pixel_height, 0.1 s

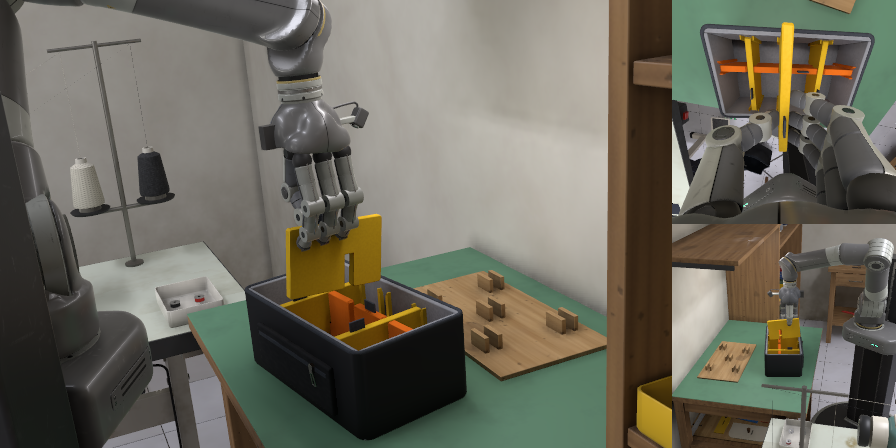R -57 322 1034, 2 100 -3, 54 -4 -84, 6, tips 0 -16 175, 30 13 178, 0 13 177, -30 13 178. Base. Camera 559, -3 30 95, 100 10 0

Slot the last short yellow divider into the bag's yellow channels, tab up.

R318233226499500499494t500527486i500484493m500486494r500485494 B500500500
